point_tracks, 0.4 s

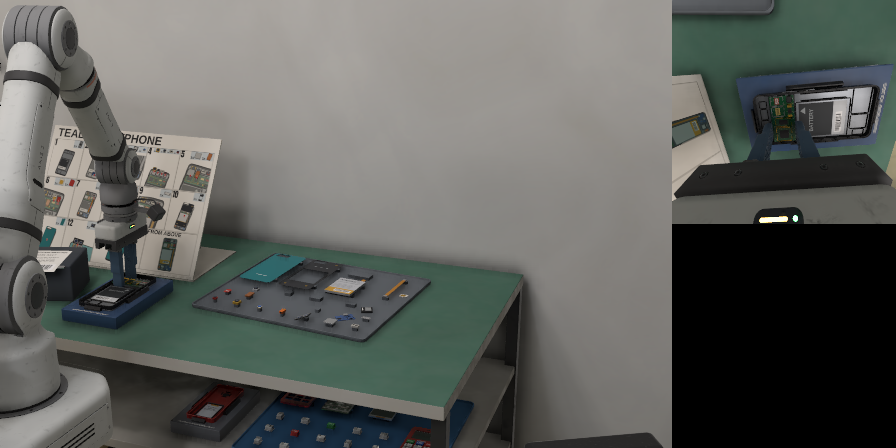R -412 102 1917, 0 95 32, -37 29 -88, 31. Base. Camera 1539, -1 -95 -31
0: (119.7, 217.1, 1.880)
1: (131.2, 271.0, 1.940)
2: (116.4, 280.0, 1.895)
base: (0.000, 0.000, 0.000)

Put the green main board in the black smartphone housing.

0: (119.8, 217.6, 1.879)
1: (133.3, 270.1, 1.947)
2: (114.2, 281.8, 1.889)
